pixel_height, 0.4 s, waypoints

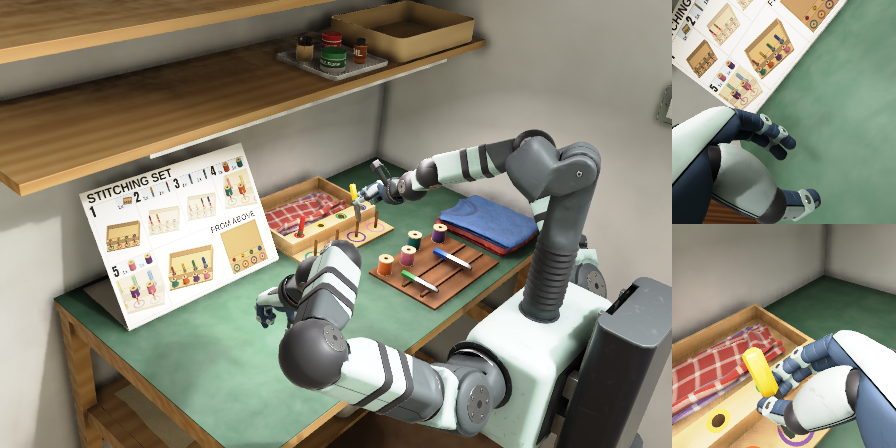R 116 844 1527, -77 62 13, 27 14 95, 8, tips 13 28 104, 19 49 105, 5 49 105, -9 36 46. L -46 846 1016, 0 100 0, 74 0 -67, 40, tips 12 -14 104, 20 -66 105, 6 -66 105, -8 -34 56. Base. Camera 976, 4 51 86, 100 -7 0

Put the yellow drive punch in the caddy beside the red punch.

R328194138521499525492t500516495i499493497m500493497r500499501 L277327130500500500501t500500500i500500500m500500500r500500500 B500500500
